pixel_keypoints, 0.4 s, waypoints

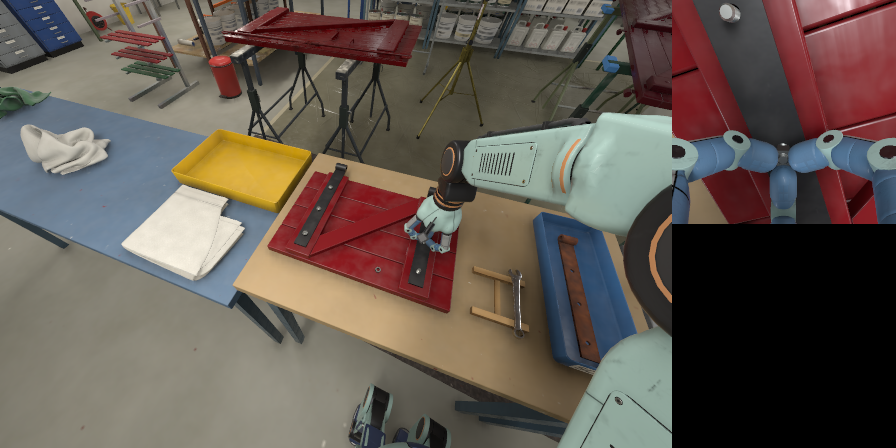R 232 41 623, 0 59 80, -36 -75 55, 7, tips 0 -13 132, 11 6 132, -8 4 132. Base. Camera 582, 0 -58 -81

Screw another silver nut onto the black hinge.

R605481499587528504590520496t500507496i490494492m508495494 B500500500
